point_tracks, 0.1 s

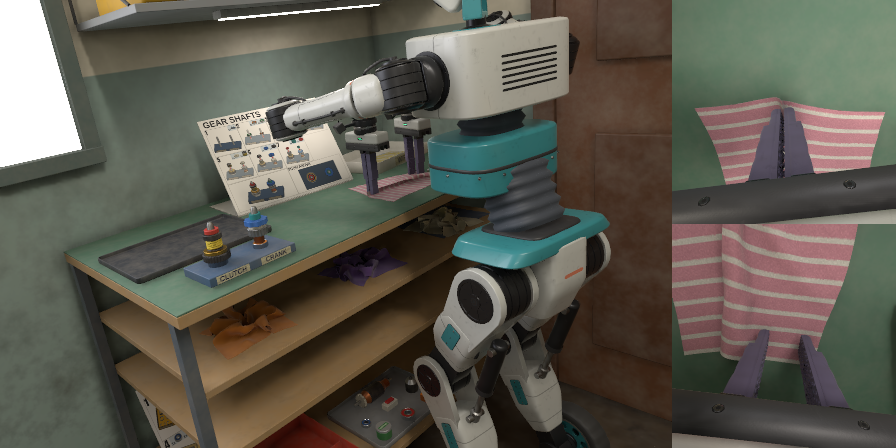R 251 -165 1706, 13 94 32, -47 -22 85, 36. L 105 -99 1561, 14 94 32, -65 -16 74, 3. Base. Camera 429, -14 -94 -31
0: (411.7, 132.3, 1.668)
1: (420.5, 171.6, 1.682)
2: (409.8, 169.0, 1.730)
10: (366.6, 147.3, 1.522)
11: (368.9, 188.0, 1.569)
12: (374.4, 188.9, 1.552)
base: (0.000, 0.000, 0.000)

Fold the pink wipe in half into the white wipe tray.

0: (410.8, 133.5, 1.672)
1: (419.7, 172.7, 1.687)
2: (408.9, 170.2, 1.734)
10: (366.5, 147.3, 1.523)
11: (368.5, 188.0, 1.570)
12: (374.7, 188.9, 1.551)
